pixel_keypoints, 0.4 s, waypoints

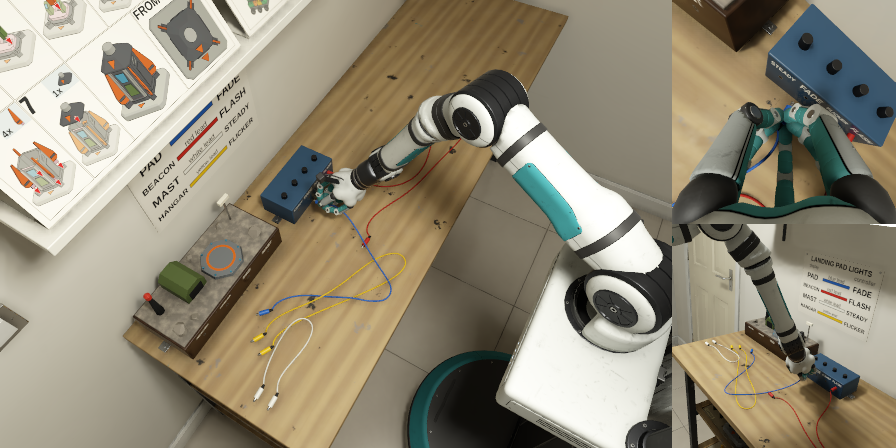R -32 -63 1363, -60 32 73, 58 -44 68, 8, tips 0 -12 146, 10 -4 145, 7 9 146, -6 12 147, -11 -6 146. Base. Camera 1190, -4 -54 -84

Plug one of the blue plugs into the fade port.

R514440518486465520490460516t500503499i496502498m498498498r502494497l504504498 B500500500
